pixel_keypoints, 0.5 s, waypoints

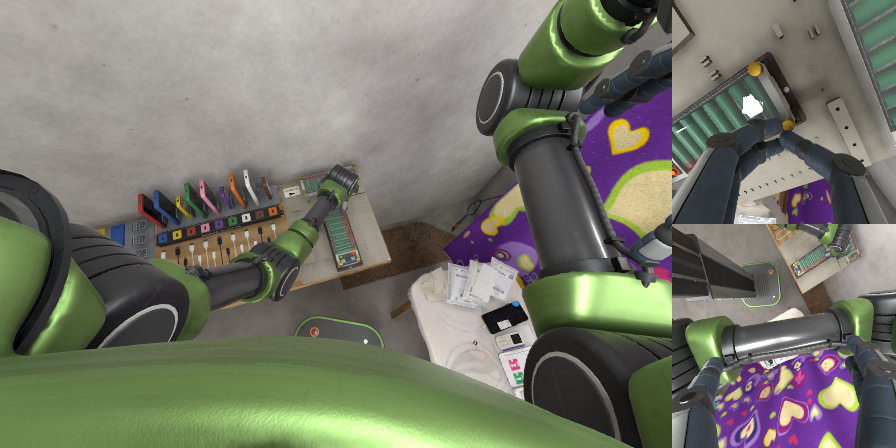R 244 -49 232, 0 41 91, 17 -90 40, 126, tips 0 -75 146, 12 74 147, -12 74 147. L 28 -69 1033, -6 51 86, 33 -80 49, 0, tips 0 4 140, 12 -10 146, -12 -5 143. Base. Head 10 66. Camera 1814, 0 -41 -91

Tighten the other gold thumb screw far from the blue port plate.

R927164503815532502769315502i500500500m500500500 L508438499507463504504475495t500515506i500493501m500488504 B500500500 E500500
